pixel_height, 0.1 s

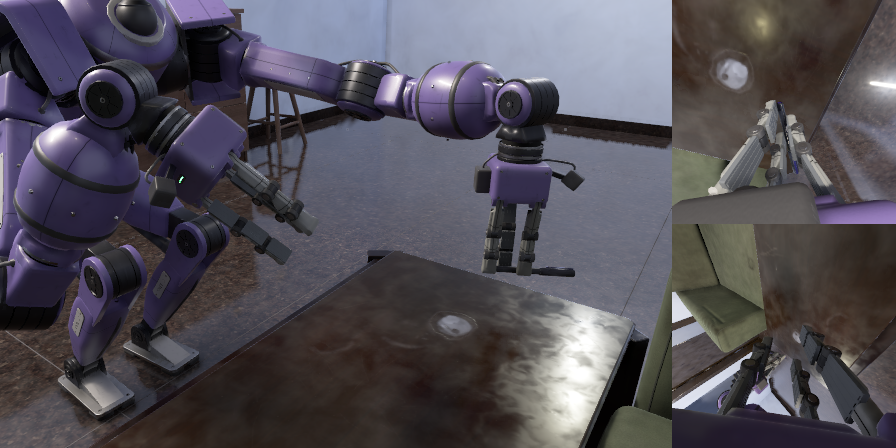R -53 256 613, 77 63 -4, -49 64 59, 35. L 271 385 780, -1 100 -5, 13 5 99, 9. Camera 463, 0 38 92, 100 0 0

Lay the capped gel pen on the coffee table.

R291225206 L503275047505518498491
